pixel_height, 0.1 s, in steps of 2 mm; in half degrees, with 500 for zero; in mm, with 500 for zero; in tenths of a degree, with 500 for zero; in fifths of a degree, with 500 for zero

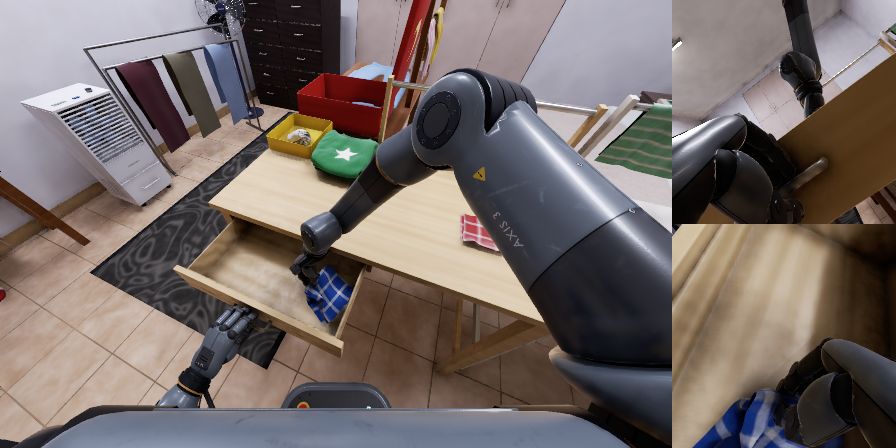R -64 624 293, 29 88 -37, -68 46 57, 0, tips 17 46 120, 25 59 125, 6 58 124, -13 53 121. L -219 610 184, 36 57 74, -23 82 -52, 22, tips 17 -27 124, 25 -66 125, 6 -66 124, -14 -66 121. Base. Head 0 50. Camera 1311, 0 77 64, 100 0 0

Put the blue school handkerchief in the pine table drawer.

R312284344500498501500t505524487i498479491m500493497r500500500 L249321350500500500501t500500500i500500500m500497501r500500500 B500500500
